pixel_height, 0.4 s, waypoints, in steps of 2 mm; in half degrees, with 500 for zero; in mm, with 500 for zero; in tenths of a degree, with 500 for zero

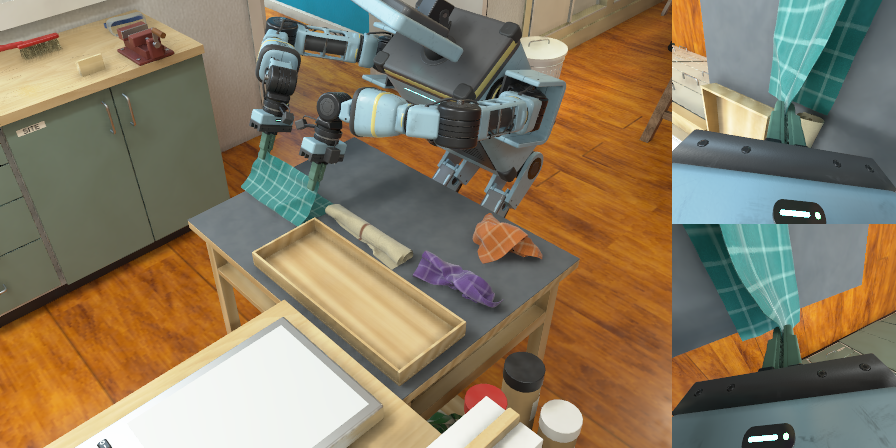R -252 952 1536, -31 91 -27, -69 -41 -59, 2. L -113 951 1376, -32 91 -27, 70 42 58, 2. Base. Camera 1890, -4 62 79, 100 6 0

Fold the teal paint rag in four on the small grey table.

R272159455496500504502 L321189456496500504503
